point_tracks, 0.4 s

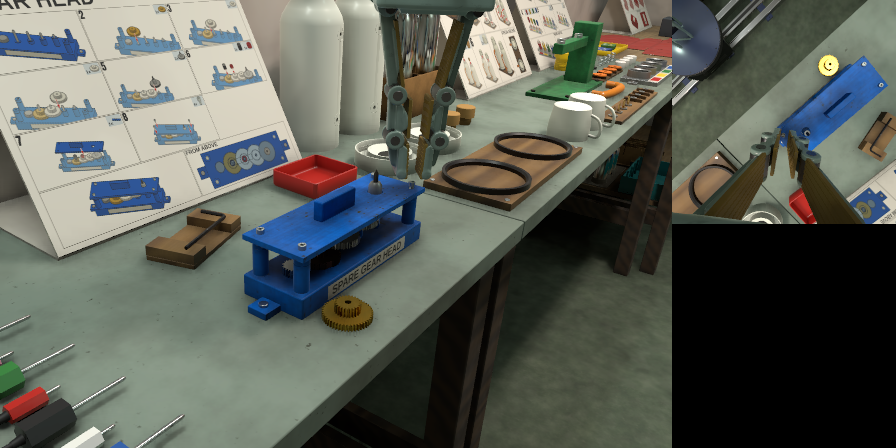R 88 -78 704, -4 90 42, -100 -1 -8, 14. Base. Camera 331, 4 -91 -42
0: (422.6, 47.8, 0.653)
1: (426.7, 155.2, 0.705)
2: (397.3, 154.7, 0.702)
base: (0.000, 0.000, 0.000)

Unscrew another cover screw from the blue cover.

0: (416.3, 46.6, 0.656)
1: (419.4, 156.5, 0.699)
2: (393.2, 150.2, 0.716)
